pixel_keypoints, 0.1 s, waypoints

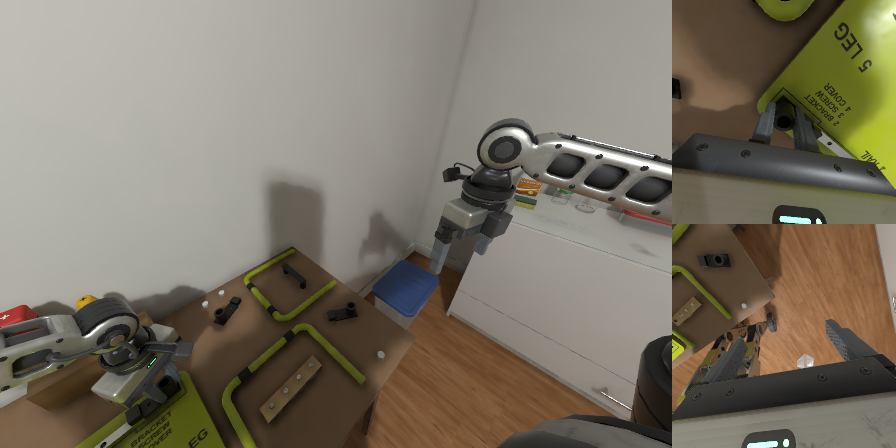R 236 62 429, 0 83 56, 90 -24 36, 110. L -335 320 443, 1 83 55, -22 54 -81, 25. Base. Head -26 34. Camera 561, 0 -83 -55

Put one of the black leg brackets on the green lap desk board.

R644464502596562500644534500 L305695507326755515340725497 B500500500
